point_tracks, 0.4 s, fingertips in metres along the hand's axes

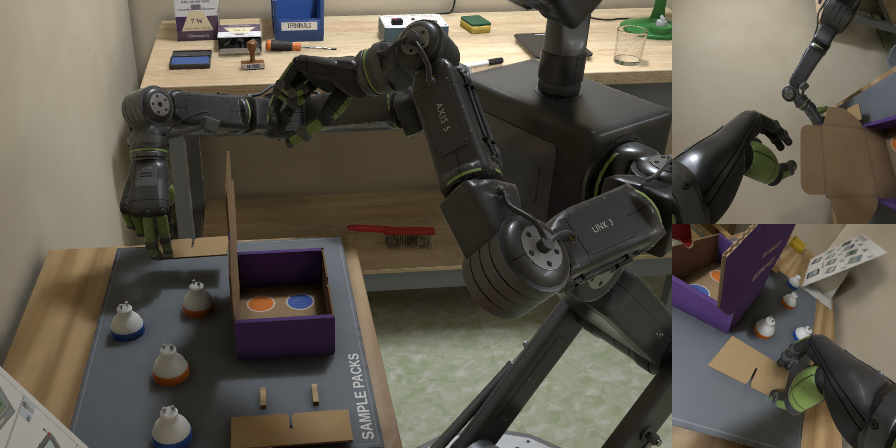R -280 31 1316, 5 85 53, 1 53 -85, 38, tips 15 19 124, 24 71 125, 6 74 125, -10 42 56, -22 42 51. L -67 -128 1081, -67 72 17, 53 62 -57, 22, tips 15 -28 125, 24 -65 126, 6 -65 125, -10 -41 66, -21 -39 60. Base. Camera 754, 0 -87 -50
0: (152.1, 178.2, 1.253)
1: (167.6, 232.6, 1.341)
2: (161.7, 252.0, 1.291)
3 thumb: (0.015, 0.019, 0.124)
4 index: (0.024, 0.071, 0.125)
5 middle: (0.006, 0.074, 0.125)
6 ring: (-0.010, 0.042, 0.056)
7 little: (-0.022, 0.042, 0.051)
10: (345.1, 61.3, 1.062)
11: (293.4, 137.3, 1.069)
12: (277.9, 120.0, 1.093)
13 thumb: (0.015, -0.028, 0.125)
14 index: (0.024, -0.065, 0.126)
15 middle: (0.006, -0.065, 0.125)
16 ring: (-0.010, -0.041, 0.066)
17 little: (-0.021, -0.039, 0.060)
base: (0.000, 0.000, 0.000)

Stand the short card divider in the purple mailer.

0: (199.2, 155.8, 1.286)
1: (230.3, 207.1, 1.369)
2: (219.7, 222.8, 1.337)
3 thumb: (0.016, 0.032, 0.122)
4 index: (0.023, 0.066, 0.124)
5 middle: (0.006, 0.067, 0.123)
6 ring: (-0.010, 0.044, 0.055)
7 little: (-0.021, 0.041, 0.051)
10: (345.0, 65.9, 1.064)
11: (293.2, 141.6, 1.071)
12: (277.7, 124.2, 1.095)
14 index: (0.024, -0.066, 0.125)
17 little: (-0.021, -0.039, 0.059)
